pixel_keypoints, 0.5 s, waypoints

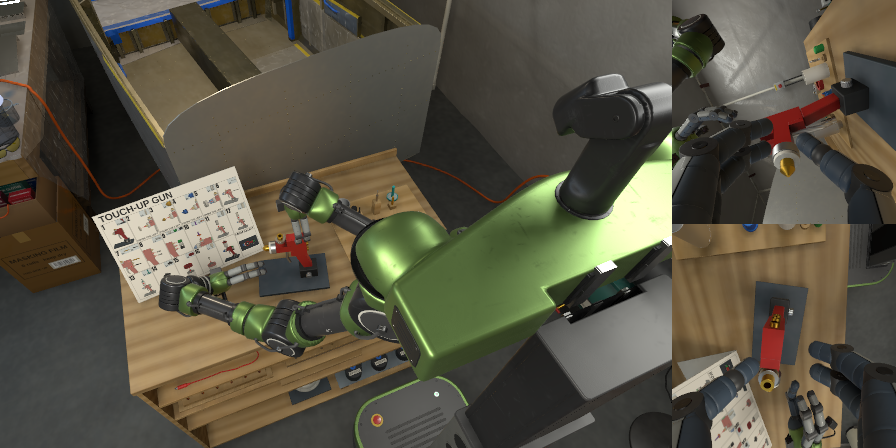R -104 15 1159, 0 61 79, 35 74 -57, 45, tips 0 -32 146, 12 31 146, -12 31 147. L -215 130 1206, 93 -29 21, -14 25 96, 21, tips 0 20 145, 12 -19 146, -12 -19 146. Base. Camera 2066, -1 -61 -79

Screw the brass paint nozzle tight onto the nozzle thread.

R496355520481389514483418510t500500500i500500500m500500500 L382587500424568497423565504t500499499i500501500m500500500 B500500500
